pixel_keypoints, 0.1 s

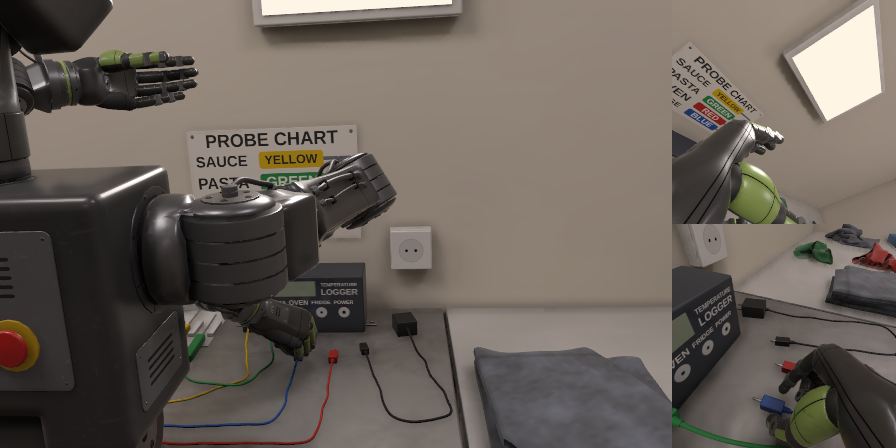R -72 222 1153, 9 70 71, 99 -2 -11, 14, tips 15 26 124, 15 67 126, 6 44 74, -10 40 66, -21 39 60. L -228 -230 897, 99 -12 -9, -7 16 -98, 96, tips 15 12 123, 21 -106 124, 4 -106 125, -13 -107 122, -28 -104 102. Base. Camera 1325, -5 -97 -25

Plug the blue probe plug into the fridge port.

R451629504453687503468687504t500504500i501493500m500500500r500500500l500500500 L259275500325251500351262500 B500500500
